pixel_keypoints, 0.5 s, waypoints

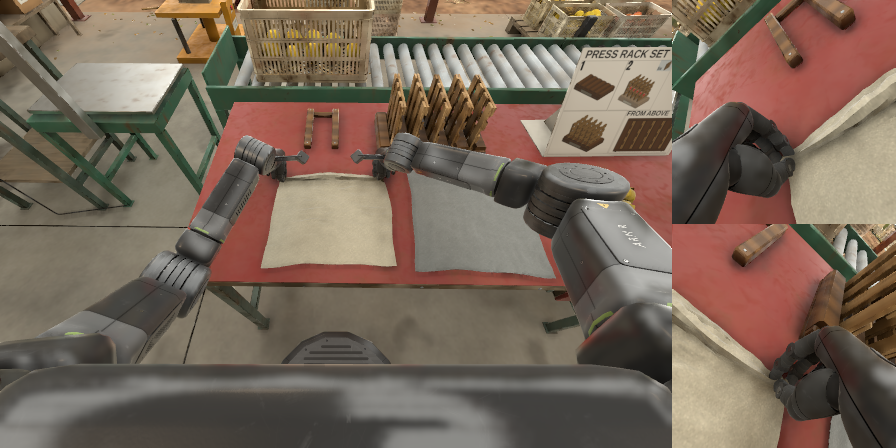R 134 -144 797, 0 53 85, -2 -85 53, 0, tips 16 48 120, 26 56 124, 5 56 124, -12 55 122, -27 57 110. L -166 -140 795, 0 52 85, 2 85 -52, 0, tips 16 -45 121, 20 -58 124, 4 -54 122, -12 -56 122, -27 -58 109. Base. Head 0 57. Camera 1415, 0 -53 -85

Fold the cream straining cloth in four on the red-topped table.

R548386505542434504542428504t505530481i494479491m500490496r500498500l500498500 L438388505445436504446428504t506466478i500524490m501507498r500503500l500503500 B500500500 E501500
